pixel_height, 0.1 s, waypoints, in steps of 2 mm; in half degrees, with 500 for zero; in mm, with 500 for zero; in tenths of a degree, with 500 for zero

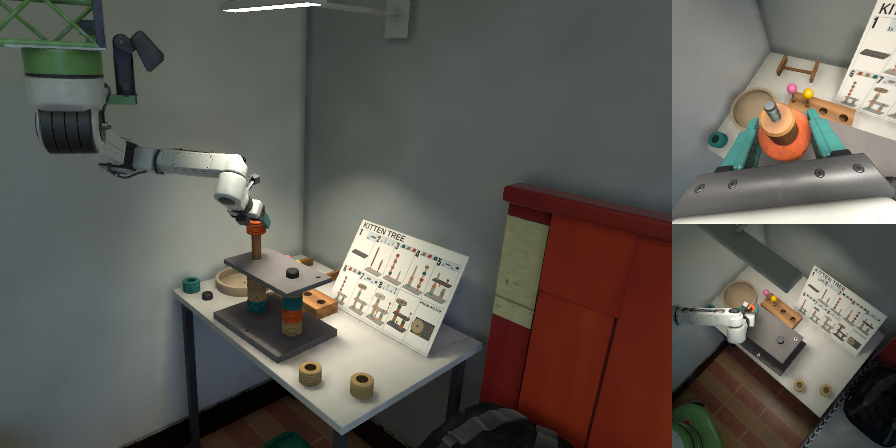R -229 488 1481, 21 64 74, 96 0 -28, 60. Base. Camera 1541, 1 31 95, 100 -4 0

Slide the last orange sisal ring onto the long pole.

R256230512500500500491 B499500500
